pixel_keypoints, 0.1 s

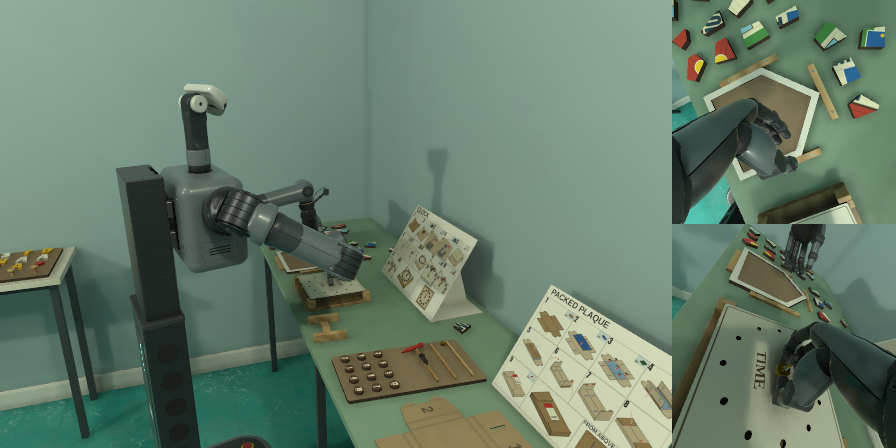R -16 213 1843, -3 95 32, 11 -32 94, 10, tips 17 27 108, 25 63 109, 6 44 74, -13 40 67. L -61 63 2079, 43 84 -32, 26 -46 -85, 29, tips 17 -24 124, 26 -69 125, 6 -70 125, -15 -70 121. Base. Camera 830, -2 -95 -32

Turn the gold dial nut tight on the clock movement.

R495541499493587503495584497t501504498i500496497m500500497r500500497 L472485500486518503483524498t500500500i500499500m500500500r500500500 B500500500
